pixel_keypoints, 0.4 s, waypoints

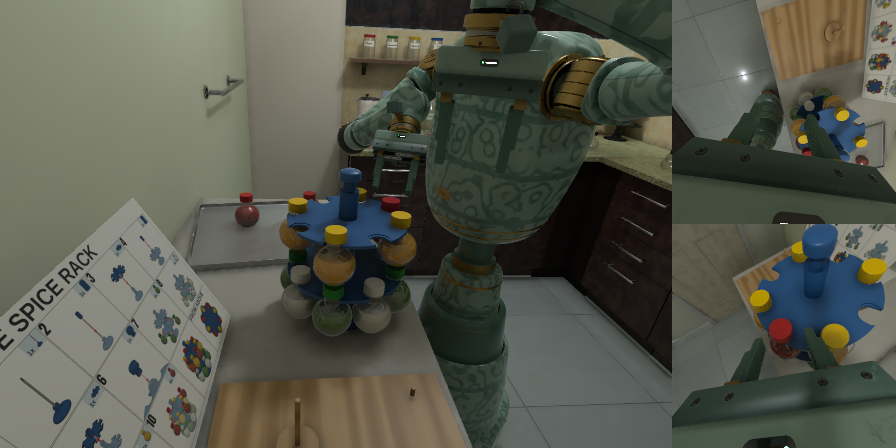R 114 -76 786, -24 89 -38, -96 -16 22, 56. L 163 -81 471, -5 90 43, -93 -20 31, 60. Base. Camera 510, 4 -90 -42

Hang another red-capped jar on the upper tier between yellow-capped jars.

R530378646531443654501435658 L654238501600392501668407501 B500500500
